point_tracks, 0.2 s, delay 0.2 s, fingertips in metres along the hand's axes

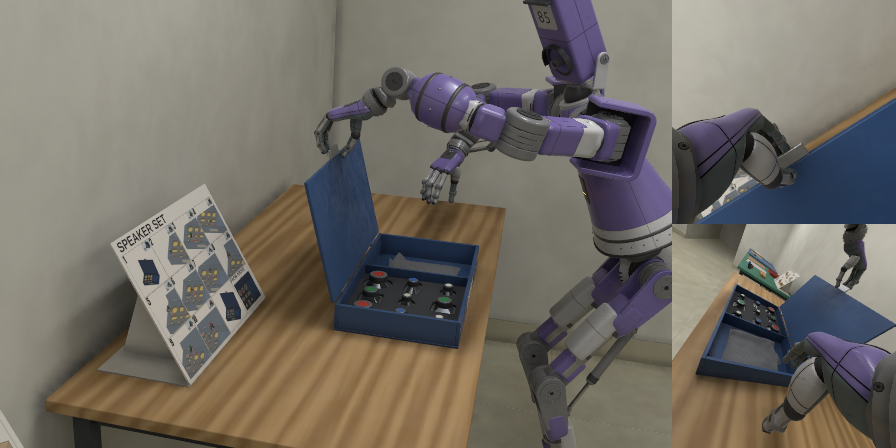R 291 -69 2158, -15 97 19, -62 5 -79, 85, tips 15 -3 125, 21 97 125, 4 97 125, -12 97 121. L -1 -173 1843, -25 90 36, 94 32 -14, 27, tips 15 -27 124, 21 -69 125, 4 -69 125, -13 -67 122. Base. Camera 771, 4 -95 -32
0: (449.4, 154.6, 2.135)
1: (451.1, 197.3, 2.199)
2: (431.5, 198.4, 2.117)
3 thumb: (0.015, -0.003, 0.125)
4 index: (0.021, 0.097, 0.125)
5 middle: (0.004, 0.097, 0.125)
6 ring: (-0.012, 0.097, 0.121)
10: (347.6, 99.7, 1.799)
11: (343.9, 151.8, 1.839)
12: (325.1, 145.7, 1.846)
13 thumb: (0.015, -0.027, 0.124)
14 index: (0.021, -0.069, 0.125)
15 middle: (0.004, -0.069, 0.125)
16 ring: (-0.013, -0.067, 0.122)
base: (0.000, 0.000, 0.000)

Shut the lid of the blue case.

4 index: (0.021, 0.096, 0.125)
5 middle: (0.004, 0.096, 0.125)
10: (356.4, 102.0, 1.795)
11: (346.1, 152.0, 1.839)
12: (338.1, 149.2, 1.841)
13 thumb: (0.017, -0.052, 0.116)
14 index: (0.020, -0.053, 0.121)
15 middle: (0.004, -0.059, 0.122)
16 ring: (-0.012, -0.062, 0.121)
